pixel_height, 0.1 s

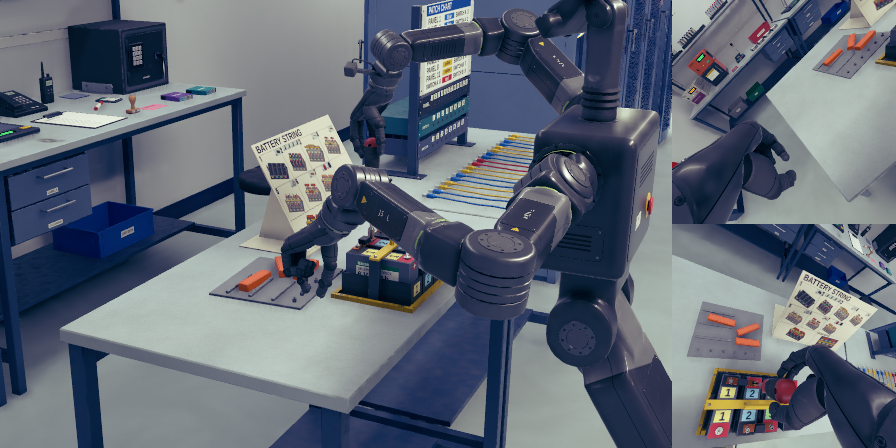R 81 484 1983, 19 95 -25, -58 32 75, 38, tips 15 20 124, 24 73 125, 6 73 125, -10 41 63, -22 40 57. L -36 592 1451, 0 100 0, 81 0 -58, 6, tips 16 -32 124, 16 -62 126, 6 -43 74, -10 -40 66, -22 -39 59. Base. Camera 792, 0 31 95, 100 0 0

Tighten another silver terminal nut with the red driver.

R371149309500442501500t500501500i500499500m500500500r500500501l500500502 L312287201500500500501t500500500i500500500m500500500l500500499 B500500500
